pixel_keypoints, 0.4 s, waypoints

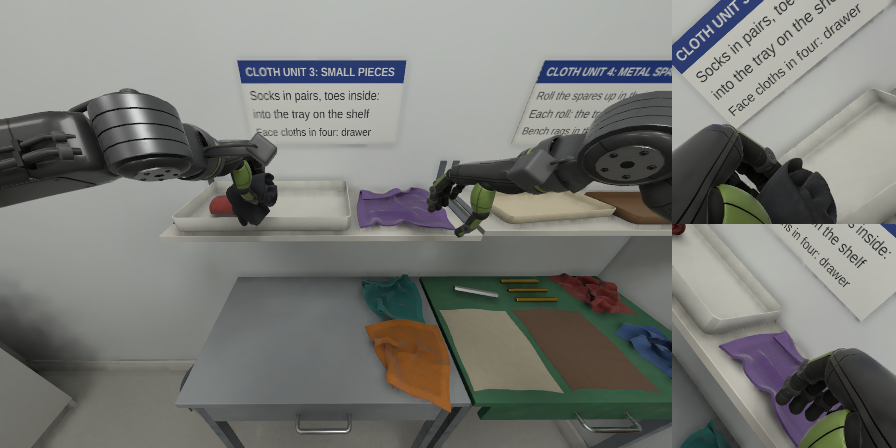R 202 -12 407, -11 69 72, -41 -69 60, 51, tips 15 14 124, 21 79 125, 4 80 125, -13 81 121, -28 83 110. L -153 -66 433, 3 53 85, -6 85 -52, 20, tips 16 -27 124, 21 -61 126, 4 -62 125, -12 -56 122, -28 -90 109. Base. Head 0 32. Camera 1461, 0 -85 -53

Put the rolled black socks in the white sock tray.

R648400501625511496596469504t500500500i500500500m500501500r500500500 L434368858446433796448418778t500499500i500500500m500500500r500500500l500500500 B500500500
